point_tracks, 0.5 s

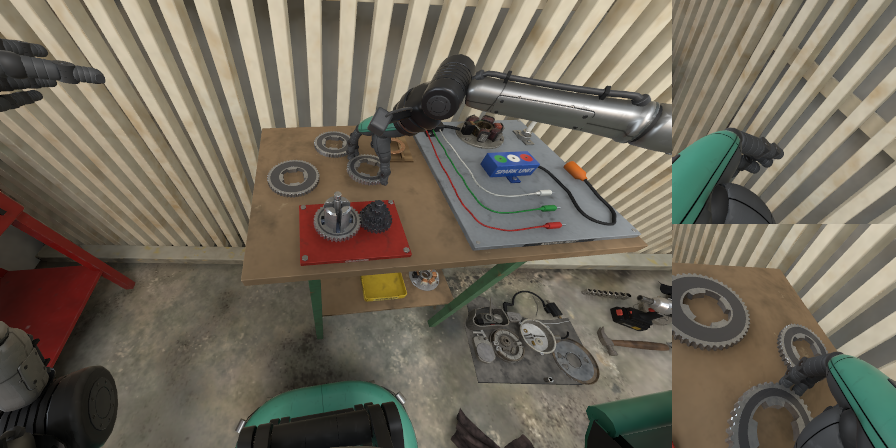R 70 -127 516, -4 60 80, -59 -66 47, 86, tips 15 -5 124, 24 96 125, 6 97 125, -10 42 56, -22 42 51. L -321 -185 277, 45 -44 78, 87 39 -29, 96, tips 15 12 123, 21 -106 124, 4 -106 125, -13 -107 122, -28 -104 102. Base. Camera 1198, 3 -60 -80
0: (376.6, 110.7, 0.421)
1: (383.7, 178.7, 0.491)
2: (351.8, 152.0, 0.541)
3: (0.015, -0.005, 0.124)
4: (0.024, 0.096, 0.125)
5: (0.006, 0.097, 0.125)
6: (-0.010, 0.042, 0.056)
7: (-0.022, 0.042, 0.051)
10: (-149.2, 52.0, 0.184)
11: (88.6, 74.8, 0.260)
12: (34.8, 55.0, 0.294)
13: (0.015, 0.012, 0.123)
14: (0.021, -0.106, 0.124)
15: (0.004, -0.106, 0.125)
16: (-0.013, -0.107, 0.122)
17: (-0.028, -0.104, 0.102)
base: (0.000, 0.000, 0.000)

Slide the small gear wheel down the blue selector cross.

0: (379.7, 79.0, 0.367)
1: (383.4, 158.6, 0.441)
2: (355.4, 133.6, 0.487)
3: (0.016, 0.019, 0.126)
4: (0.023, 0.083, 0.126)
5: (0.006, 0.086, 0.125)
10: (-149.9, 52.2, 0.184)
11: (88.3, 74.9, 0.260)
12: (34.5, 55.1, 0.294)
